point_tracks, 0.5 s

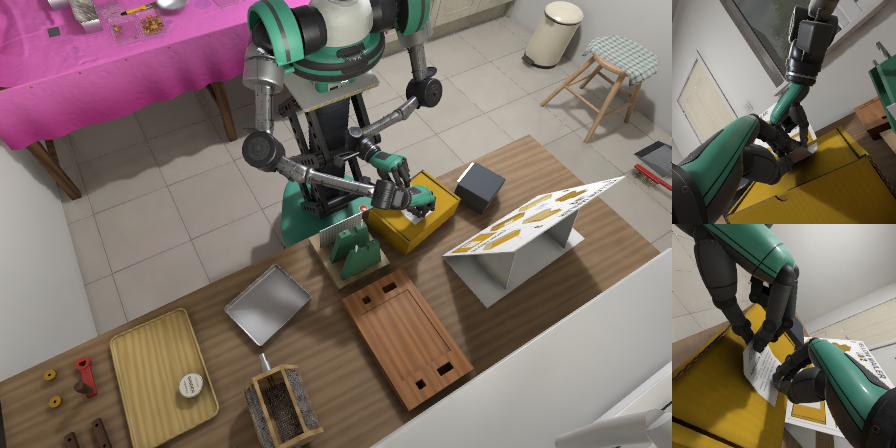R 245 -32 1202, 32 60 73, 72 -66 22, 0, tips 15 43 124, 24 49 125, 6 49 125, -10 43 56, -22 42 51. L 196 -95 1223, 50 83 25, -50 5 86, 0, tips 14 -39 123, 23 -51 125, 7 -53 125, -10 -43 56, -22 -41 51. Base. Camera 1883, 3 -54 -84
0: (411.5, 184.6, 1.114)
1: (416.8, 214.3, 1.200)
2: (421.4, 209.9, 1.205)
3: (0.015, 0.043, 0.124)
4: (0.024, 0.049, 0.125)
5: (0.006, 0.049, 0.125)
6: (-0.010, 0.043, 0.056)
7: (-0.022, 0.042, 0.051)
10: (381.9, 155.8, 1.194)
11: (398.9, 191.3, 1.232)
12: (403.2, 190.5, 1.215)
13: (0.014, -0.039, 0.123)
14: (0.023, -0.051, 0.125)
15: (0.007, -0.053, 0.125)
16: (-0.010, -0.043, 0.056)
17: (-0.022, -0.041, 0.051)
base: (0.000, 0.000, 0.000)

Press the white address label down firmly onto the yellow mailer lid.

0: (411.2, 185.4, 1.116)
1: (416.4, 215.0, 1.202)
2: (421.0, 210.6, 1.207)
3: (0.015, 0.047, 0.122)
4: (0.023, 0.047, 0.124)
5: (0.006, 0.048, 0.124)
6: (-0.010, 0.042, 0.059)
7: (-0.021, 0.041, 0.053)
10: (381.9, 156.0, 1.193)
11: (396.8, 191.9, 1.241)
12: (405.6, 190.3, 1.206)
13: (0.015, -0.026, 0.123)
14: (0.023, -0.063, 0.125)
15: (0.006, -0.063, 0.125)
16: (-0.010, -0.042, 0.060)
17: (-0.022, -0.040, 0.055)
